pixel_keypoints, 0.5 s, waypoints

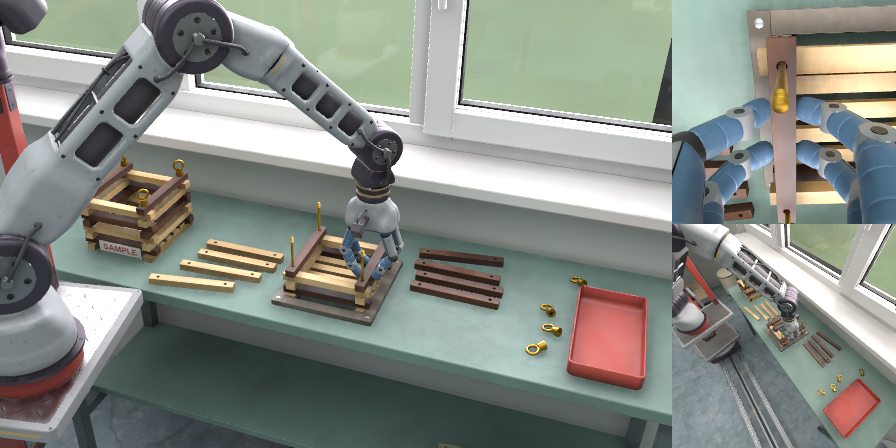R 65 78 1408, 0 85 52, -94 -18 30, 15, tips 19 -16 146, 18 16 147, -18 16 146, -18 -16 145. Base. Camera 1584, 0 -86 -52

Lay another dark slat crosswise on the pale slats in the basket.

R535479500544565500523558501t500497500i500502499m500503500r500497500 B500500500
